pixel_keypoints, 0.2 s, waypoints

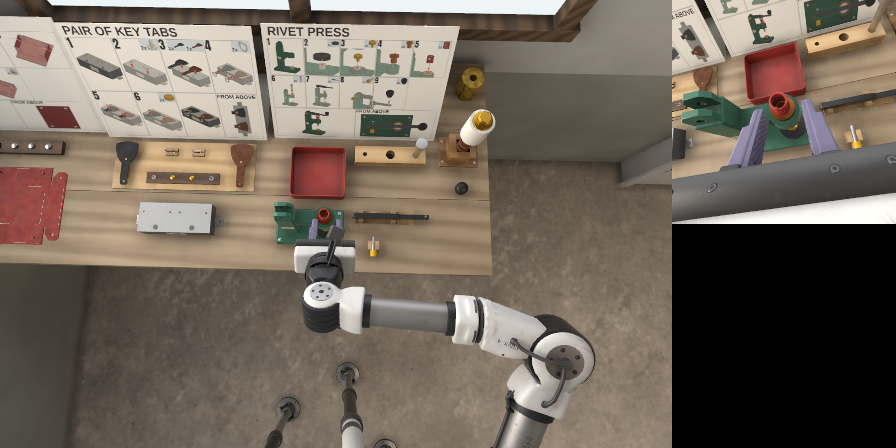R -19 5 872, 1 -59 81, 100 2 0, 38. Camera 1066, -1 -18 -98

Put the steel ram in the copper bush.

R525540513506480506541481505
